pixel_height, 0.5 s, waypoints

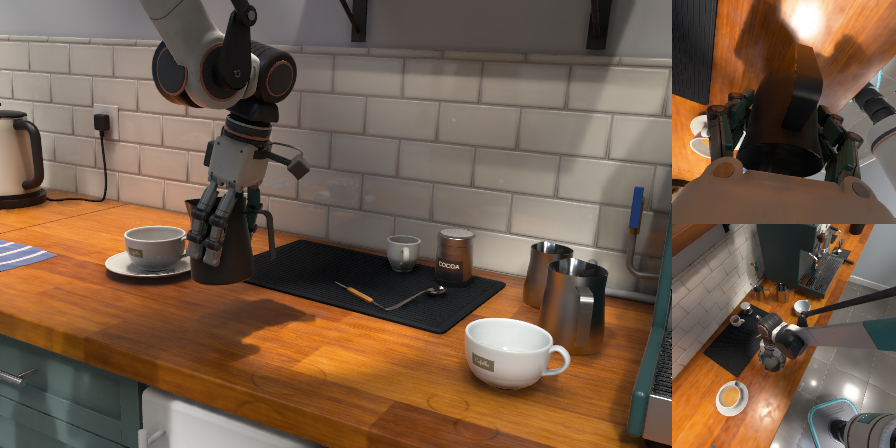R -156 275 959, -23 97 6, -32 -1 -95, 87. Camera 391, 1 24 97, 100 -4 0

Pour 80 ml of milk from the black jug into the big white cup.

R213221123488501459491
